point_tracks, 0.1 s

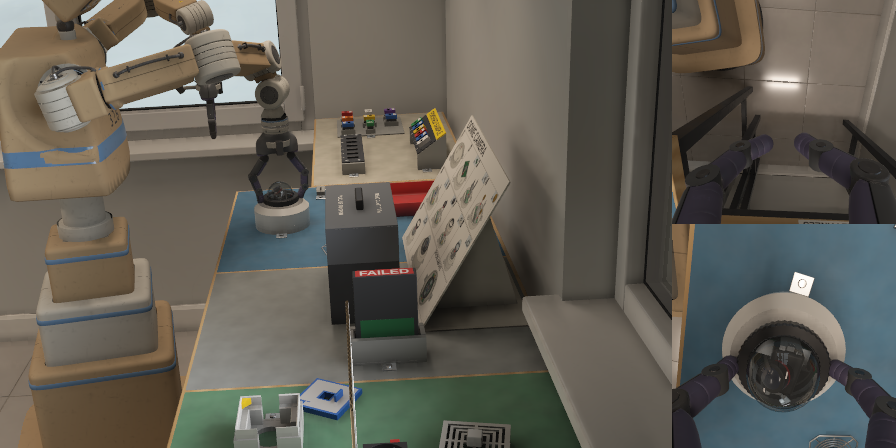R -124 -67 2091, 5 93 36, 97 -14 21, 74, tips 0 -46 146, 0 45 147. L -328 -247 2489, 6 93 37, -11 -36 93, 17, tips 0 17 146, 0 -17 147. Base. Camera 1526, -6 -93 -36
0: (275.6, 141.9, 2.048)
1: (259.0, 196.1, 2.081)
2: (300.2, 190.6, 2.101)
3: (0.000, -0.046, 0.146)
4: (0.000, 0.045, 0.147)
10: (207.5, 86.5, 2.445)
11: (212.5, 128.8, 2.506)
12: (212.3, 132.6, 2.472)
13: (0.000, 0.017, 0.146)
14: (0.000, -0.017, 0.147)
base: (0.000, 0.000, 0.000)

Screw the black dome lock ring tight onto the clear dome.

0: (275.4, 141.4, 2.047)
1: (258.0, 196.1, 2.078)
2: (301.2, 189.6, 2.103)
3: (0.000, -0.050, 0.146)
4: (0.000, 0.049, 0.147)
10: (207.4, 86.5, 2.445)
11: (212.5, 128.8, 2.506)
12: (212.3, 132.6, 2.471)
